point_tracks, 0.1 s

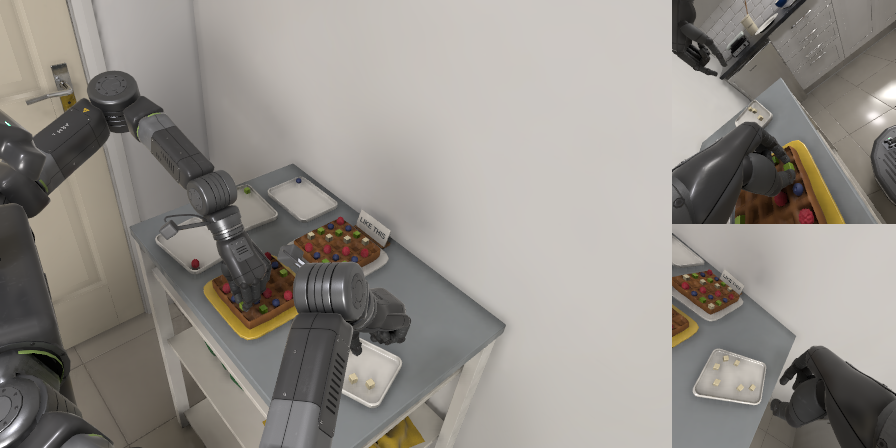R 48 181 816, -7 77 64, 74 -39 55, 12, tips 15 27 125, 15 66 126, 6 44 74, -10 40 66, -22 39 60. L -182 151 1027, -7 77 64, -66 -51 55, 1, tips 15 -36 125, 16 -59 126, 6 -44 69, -10 -41 61, -21 -40 55. Base. Camera 827, 6 -77 -63
0: (374.6, 286.4, 0.739)
1: (358.3, 345.6, 0.807)
2: (373.1, 334.8, 0.824)
3: (0.015, 0.027, 0.125)
4: (0.015, 0.066, 0.126)
5: (0.006, 0.044, 0.074)
6: (-0.010, 0.040, 0.066)
7: (-0.022, 0.039, 0.060)
10: (238.3, 255.3, 0.951)
11: (238.4, 297.2, 1.033)
12: (244.5, 303.6, 1.021)
13: (0.015, -0.036, 0.125)
14: (0.016, -0.059, 0.126)
15: (0.006, -0.044, 0.069)
16: (-0.010, -0.041, 0.061)
17: (-0.021, -0.040, 0.055)
base: (0.000, 0.000, 0.000)

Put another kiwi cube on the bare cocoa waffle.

0: (374.8, 287.4, 0.741)
1: (358.4, 346.3, 0.808)
2: (373.2, 335.6, 0.826)
3: (0.015, 0.028, 0.124)
7: (-0.021, 0.039, 0.060)
10: (238.4, 255.4, 0.951)
11: (238.6, 297.4, 1.032)
12: (244.4, 303.5, 1.021)
13: (0.016, -0.040, 0.124)
14: (0.016, -0.056, 0.125)
